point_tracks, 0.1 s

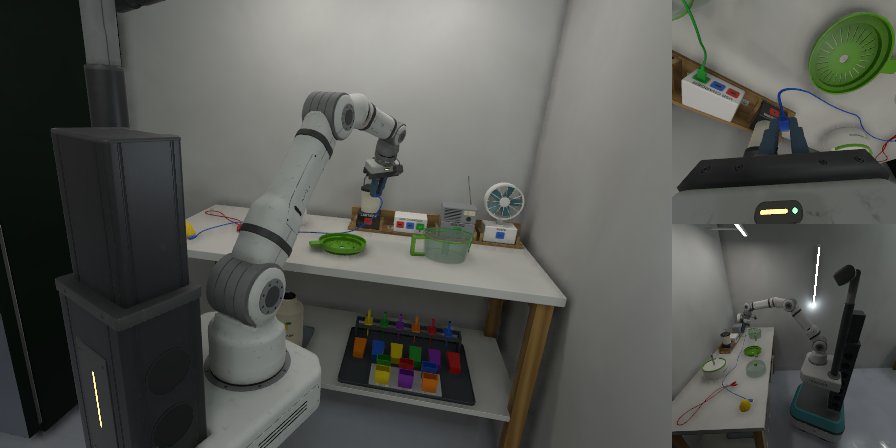R 135 -106 1295, -15 77 62, -90 16 -41, 15. Base. Camera 452, 6 -95 -30
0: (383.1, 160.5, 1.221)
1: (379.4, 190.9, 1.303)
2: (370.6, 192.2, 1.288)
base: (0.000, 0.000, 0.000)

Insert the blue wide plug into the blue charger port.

0: (397.9, 168.4, 1.225)
1: (395.5, 197.3, 1.309)
2: (387.6, 197.7, 1.305)
